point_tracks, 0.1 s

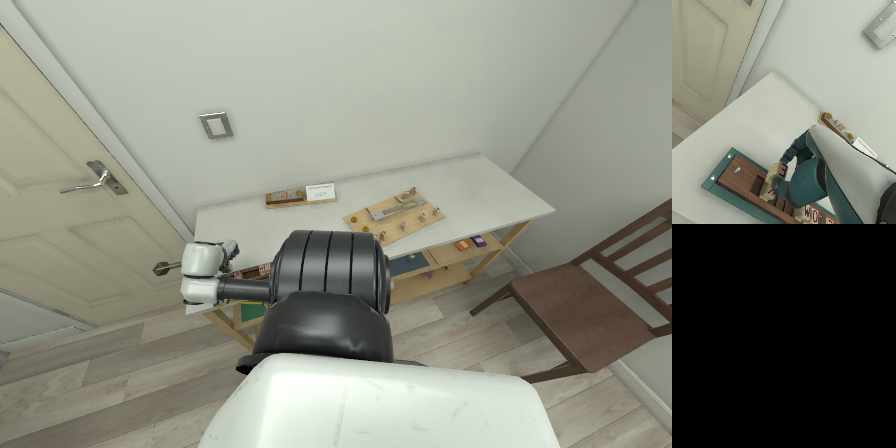R -350 132 717, -1 65 76, -31 -72 62, 8, tips 15 31 124, 15 63 125, 6 44 65, -9 41 58, -21 40 52. Base. Head -85 49. Camera 720, 1 -65 -76
0: (210.2, 242.3, 0.626)
1: (225.8, 267.9, 0.709)
2: (225.8, 260.7, 0.726)
3: (0.015, 0.031, 0.124)
4: (0.015, 0.063, 0.125)
5: (0.006, 0.044, 0.065)
6: (-0.009, 0.041, 0.058)
7: (-0.021, 0.040, 0.052)
base: (0.000, 0.000, 0.000)
head: (-1.485, 0.858)

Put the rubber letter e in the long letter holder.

0: (211.6, 250.6, 0.636)
1: (226.9, 273.9, 0.720)
2: (226.9, 268.6, 0.733)
3: (0.016, 0.041, 0.121)
4: (0.017, 0.053, 0.123)
5: (0.006, 0.045, 0.063)
6: (-0.010, 0.042, 0.057)
7: (-0.021, 0.041, 0.052)
head: (-1.483, 0.858)
